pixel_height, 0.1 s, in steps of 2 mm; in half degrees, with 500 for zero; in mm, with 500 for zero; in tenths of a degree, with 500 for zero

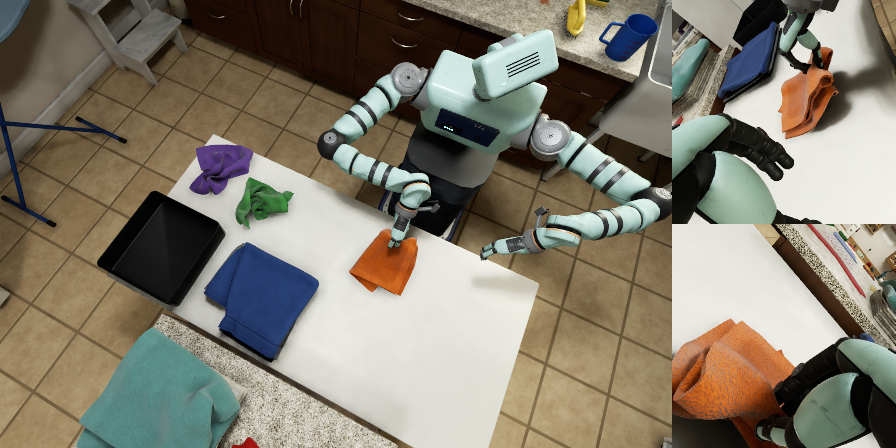R 201 1132 396, -3 100 -6, -45 -6 -89, 7, tips 13 29 105, 18 49 106, 4 49 105. L 461 1029 325, 0 100 0, 99 0 14, 45, tips 12 -11 104, 18 -68 105, 4 -67 105. Base. Camera 2014, 1 93 37, 100 -1 0

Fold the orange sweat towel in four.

R395238460508500497493t505539477i499473485m501486493 L493253492500500500499t500500500i500500500m500500500 B500500500
